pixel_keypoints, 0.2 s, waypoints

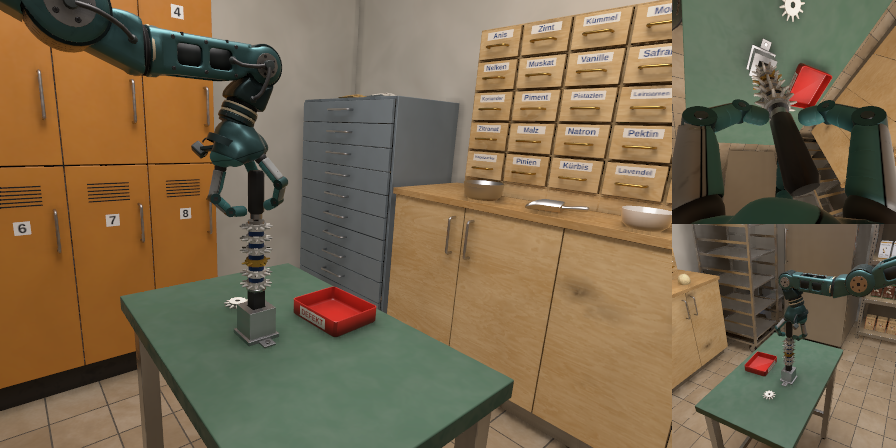R -140 -25 726, 21 90 37, 82 -37 44, 37, tips 0 -27 137, 23 13 136, -23 13 136. Base. Camera 391, 4 -97 -23

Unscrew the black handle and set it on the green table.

R402379520405486513438472477t500500500i501500500m500500500 B500500500
